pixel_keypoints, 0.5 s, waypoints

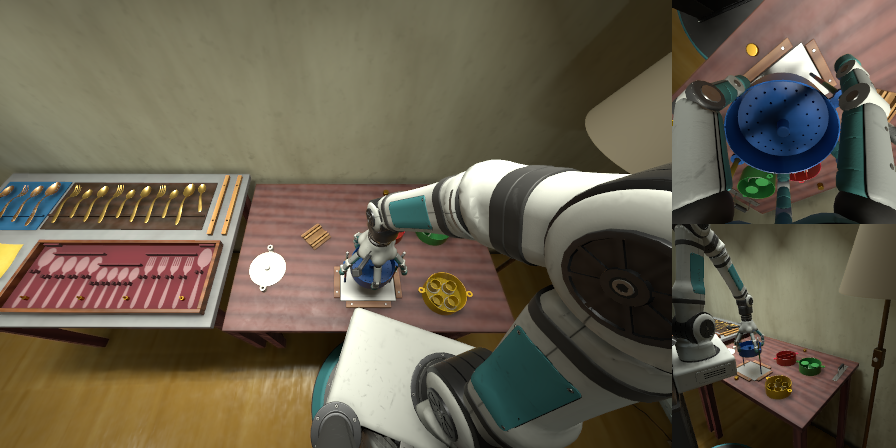R 107 114 738, 0 54 84, 0 -84 54, 122, tips 0 -71 147, 89 -29 145, 39 54 147, -41 55 146, -90 -29 145. Base. Camera 847, 0 -54 -84

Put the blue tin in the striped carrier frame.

R536549613533602609530546589t500527499i500500500m487482499r514479499l500500500
